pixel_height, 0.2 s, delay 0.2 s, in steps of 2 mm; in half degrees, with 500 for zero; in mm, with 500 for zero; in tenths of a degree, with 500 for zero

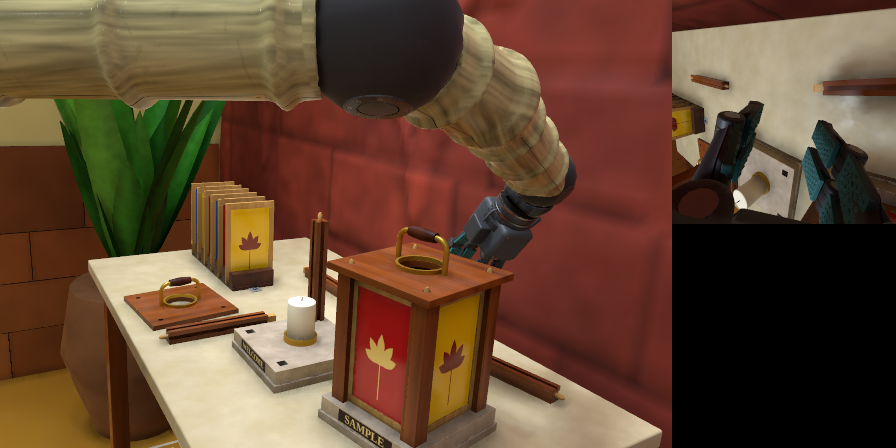R 225 305 925, -31 81 50, 24 57 -79, 52. Base. Camera 1233, 1 24 97, 100 -5 0

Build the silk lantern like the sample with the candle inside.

R479287455487527517500 B500500500
